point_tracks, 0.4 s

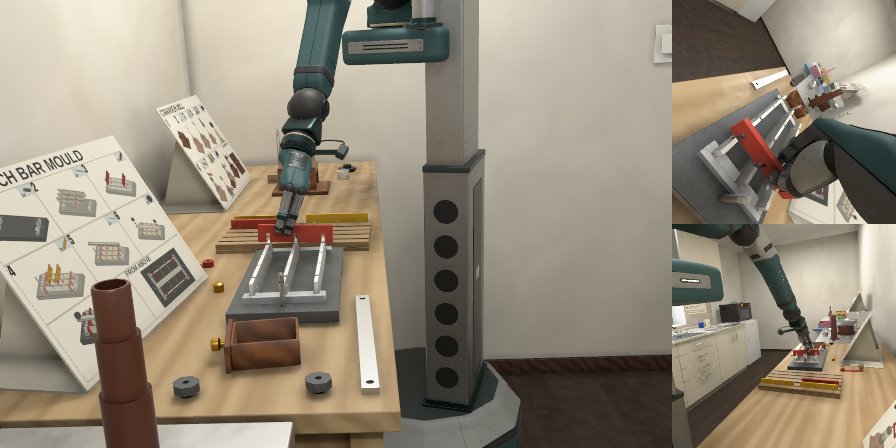R -91 5 1254, -26 94 23, 0 24 -97, 3, tips 15 37 124, 20 55 125, 5 55 124. Base. Camera 412, -5 -96 -26
0: (301.1, 162.4, 1.226)
1: (285.1, 224.3, 1.266)
2: (284.2, 227.4, 1.243)
3: (0.015, 0.037, 0.124)
4: (0.020, 0.055, 0.125)
5: (0.005, 0.055, 0.124)
base: (0.000, 0.000, 0.000)

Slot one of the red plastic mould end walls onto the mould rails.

0: (300.6, 164.3, 1.227)
1: (284.5, 226.3, 1.265)
2: (283.7, 229.1, 1.245)
3: (0.016, 0.050, 0.120)
4: (0.021, 0.045, 0.122)
5: (0.005, 0.050, 0.123)
